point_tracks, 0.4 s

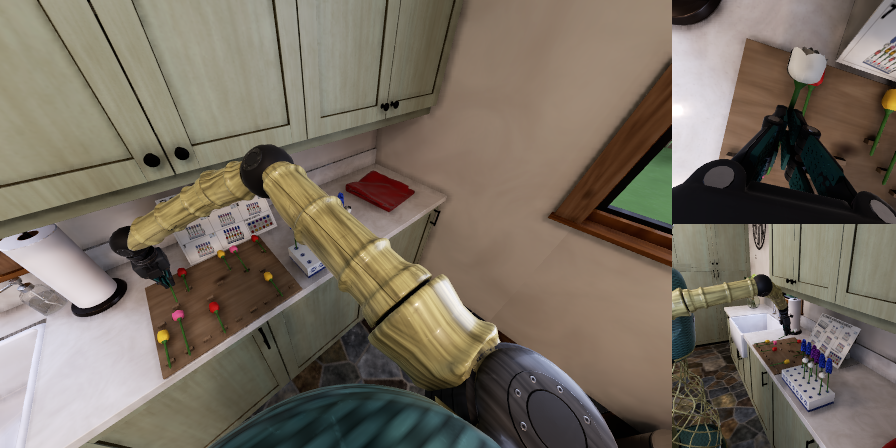R -605 199 802, -12 65 75, 77 -41 49, 5. Base. Camera 770, 0 -77 -64
0: (149.5, 261.0, 0.713)
1: (162.1, 280.5, 0.796)
2: (170.0, 276.9, 0.808)
base: (0.000, 0.000, 0.000)

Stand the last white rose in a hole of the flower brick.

0: (181.0, 255.5, 0.709)
1: (188.2, 269.3, 0.804)
2: (194.2, 266.5, 0.813)
